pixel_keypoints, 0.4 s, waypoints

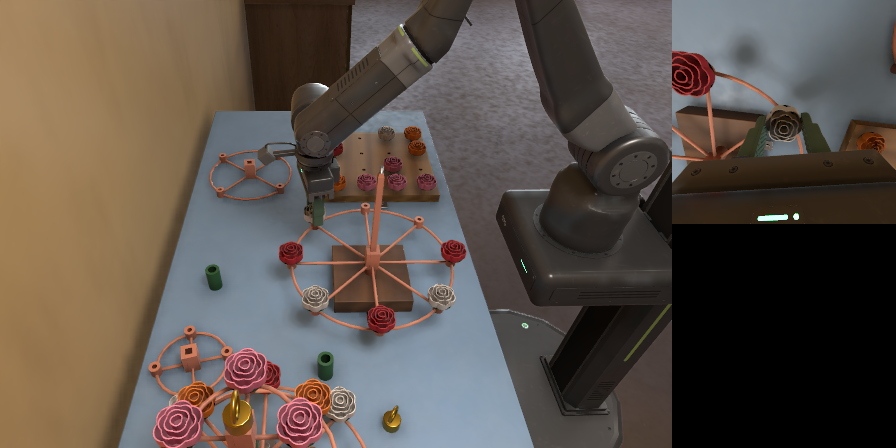R -42 -25 956, -2 73 68, -26 -66 70, 41. Base. Camera 727, 2 -73 -68

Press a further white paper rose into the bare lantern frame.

R479416512482501514476476507 B500500500
